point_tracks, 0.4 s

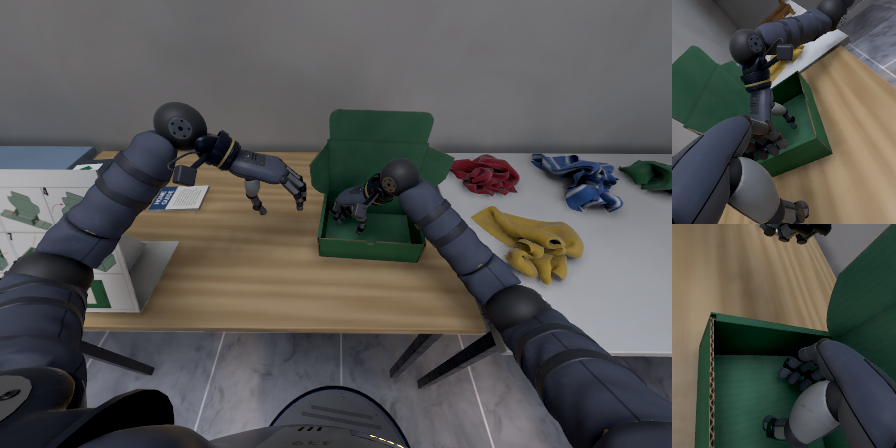R 36 2 646, 2 67 74, -76 -47 45, 48, tips 15 17 125, 20 79 125, 4 80 126, -13 78 122, -27 80 109. L -121 -38 526, 12 64 76, -99 17 2, 65, tips 15 -7 124, 21 -88 125, 4 -86 125, -13 -87 121, -28 -89 109. Base. Head 8 49. Camera 1301, 0 -66 -75
0: (349.6, 188.7, 0.557)
1: (358.7, 229.7, 0.631)
2: (338.8, 217.9, 0.661)
3: (0.015, 0.017, 0.125)
4: (0.020, 0.079, 0.125)
5: (0.004, 0.080, 0.126)
6: (-0.013, 0.078, 0.122)
7: (-0.027, 0.080, 0.109)
10: (259.8, 159.2, 0.435)
11: (260.4, 209.0, 0.527)
12: (298.8, 202.4, 0.525)
13: (0.015, -0.007, 0.124)
14: (0.021, -0.088, 0.125)
15: (0.004, -0.086, 0.125)
16: (-0.013, -0.087, 0.121)
17: (-0.028, -0.089, 0.109)
base: (0.000, 0.000, 0.000)
head: (0.141, 0.851)

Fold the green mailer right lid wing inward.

0: (370.6, 177.5, 0.479)
1: (382.9, 228.0, 0.553)
2: (343.0, 207.0, 0.589)
3: (0.015, -0.006, 0.125)
4: (0.021, 0.098, 0.126)
5: (0.004, 0.100, 0.125)
6: (-0.013, 0.100, 0.122)
7: (-0.028, 0.097, 0.106)
10: (264.9, 165.8, 0.432)
11: (268.9, 214.7, 0.523)
12: (300.7, 207.4, 0.523)
13: (0.015, -0.017, 0.124)
14: (0.021, -0.077, 0.125)
15: (0.004, -0.077, 0.125)
16: (-0.013, -0.077, 0.122)
17: (-0.027, -0.080, 0.109)
base: (0.000, 0.000, -0.001)
head: (0.138, 0.851)
